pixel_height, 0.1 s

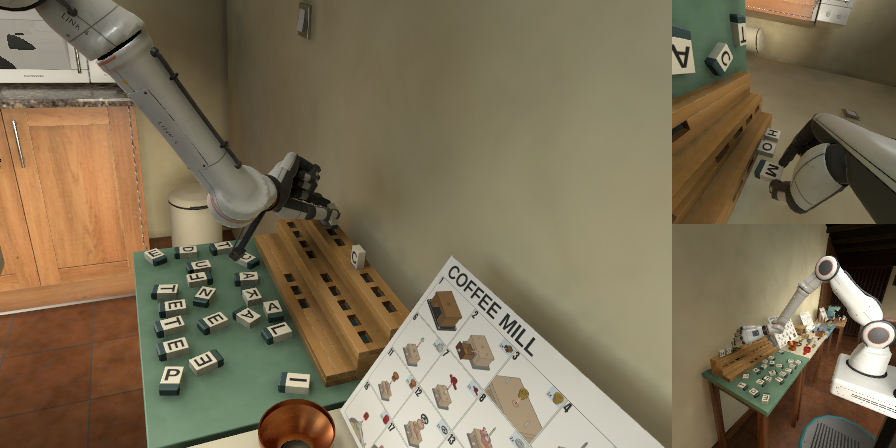R 16 457 965, 82 41 40, -40 -9 91, 13, tips 22 42 176, 22 89 178, 10 64 89, -15 61 80, -32 59 72. Base. Camera 620, 4 46 89, 100 -8 0

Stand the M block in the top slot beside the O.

R326206164500500500487t501505498i500495499m500500500r500500500l501500500 B500500500
